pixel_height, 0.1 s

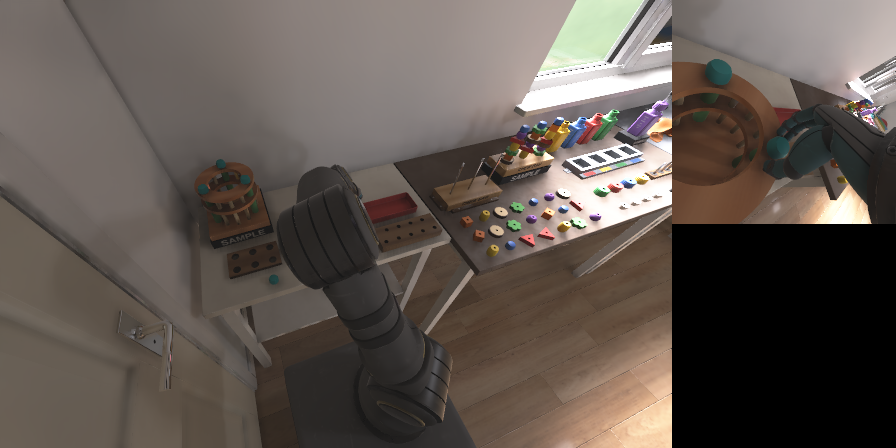R 39 578 534, -1 100 -2, 52 2 86, 39, tips 12 14 104, 20 65 105, 5 65 105. Base. Camera 743, 0 76 64, 100 0 0

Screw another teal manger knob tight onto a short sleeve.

R348210166501453500499t499500500i500500500m501499500 B500500500
